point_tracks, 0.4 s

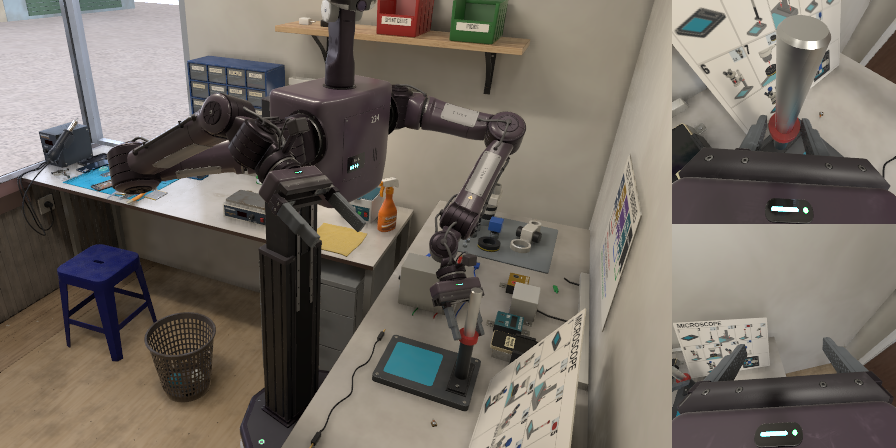R -1 8 803, 65 68 -34, -59 17 -79, 110. L 299 246 1189, 19 91 -36, -96 10 -27, 48. Base. Camera 904, 3 -89 -46
0: (285.7, 177.4, 0.844)
1: (357.9, 221.2, 0.854)
2: (307.3, 236.4, 0.751)
10: (452.6, 281.0, 1.231)
11: (453.7, 333.9, 1.179)
12: (480.4, 329.2, 1.198)
base: (0.000, 0.000, 0.000)

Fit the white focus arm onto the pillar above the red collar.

0: (285.8, 177.4, 0.844)
1: (358.0, 221.3, 0.854)
2: (307.4, 236.3, 0.751)
10: (451.7, 278.4, 1.234)
11: (451.0, 331.4, 1.181)
12: (481.0, 326.2, 1.201)
